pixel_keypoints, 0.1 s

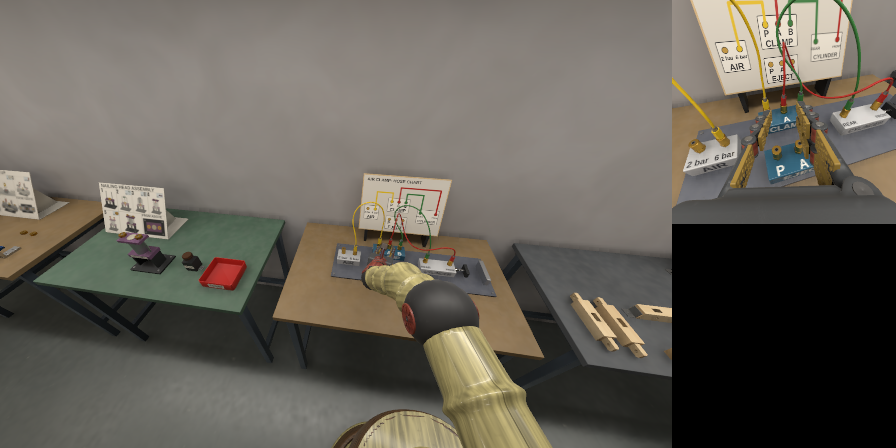R 229 119 1021, 36 -24 90, 92 24 -31, 40. Base. Camera 961, 0 -75 -67

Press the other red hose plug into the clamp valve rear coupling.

R544553484542536487555541486 B500500500
